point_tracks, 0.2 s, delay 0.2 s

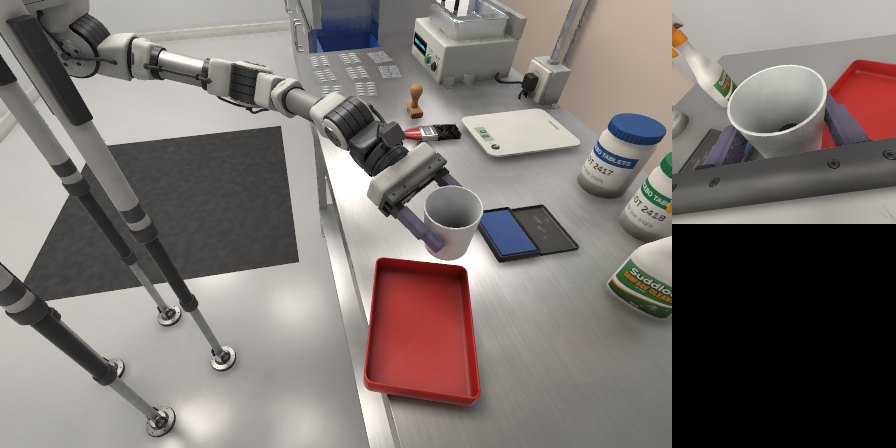R 165 2 505, 65 71 -27, -76 57 -32, 72. Camera 481, -3 -70 -71
0: (393.8, 167.1, 0.537)
1: (474.3, 206.5, 0.520)
2: (431.2, 244.0, 0.490)

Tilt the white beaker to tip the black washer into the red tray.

0: (399.8, 183.0, 0.515)
1: (487.4, 218.2, 0.494)
2: (442.5, 264.8, 0.488)
